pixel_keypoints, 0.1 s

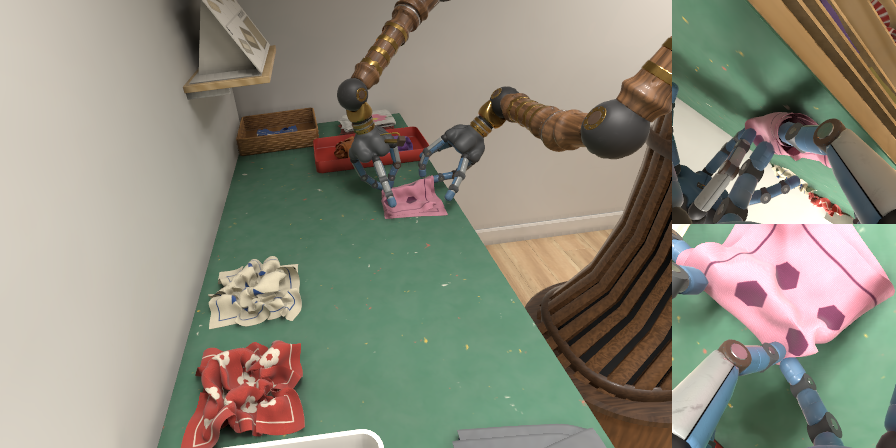R 143 -116 1311, 36 79 50, -93 34 12, 0, tips 0 -11 179, 141 0 161, -1 8 177, -138 0 162. L 280 -136 1311, -63 69 36, 77 51 38, 15, tips 0 6 177, 140 0 161, 0 -29 179, -140 0 160. Base. Camera 644, -10 -84 -52

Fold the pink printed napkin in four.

R535386500551438500544441500t500506497i500500500m500492495r498500498 L628383500601433498596425501t500499499i500500500m500500500r500500500 B500500500
